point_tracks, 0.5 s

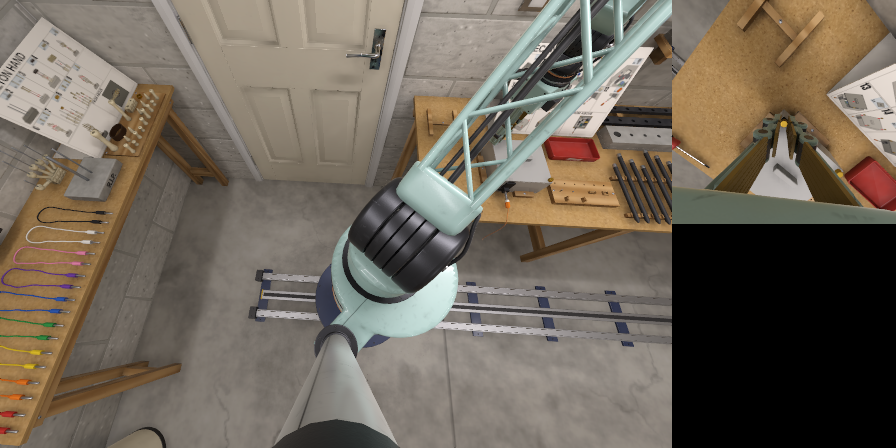R 594 -319 885, 0 36 93, 85 -50 19, 12. Base. Head -45 69. Camera 1627, 0 -36 -93
0: (520.7, 109.5, 0.774)
1: (494.1, 137.7, 0.882)
2: (500.4, 133.9, 0.888)
base: (0.000, 0.000, 0.000)
head: (-0.787, 1.199)

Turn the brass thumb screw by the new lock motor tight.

0: (520.5, 109.8, 0.774)
1: (492.7, 138.6, 0.882)
2: (501.5, 133.4, 0.891)
